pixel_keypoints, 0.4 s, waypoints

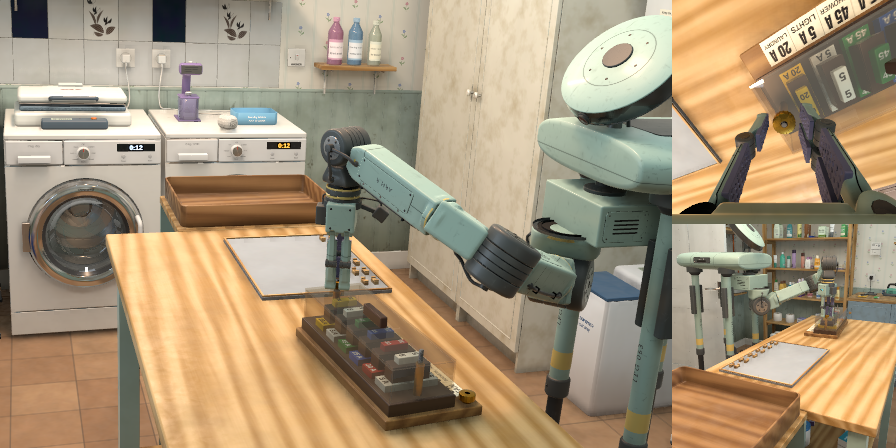R 5 96 1718, -5 96 27, -9 27 -96, 37. Base. Camera 708, 6 -96 -28

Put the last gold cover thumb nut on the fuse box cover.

R512462488508549488507564488
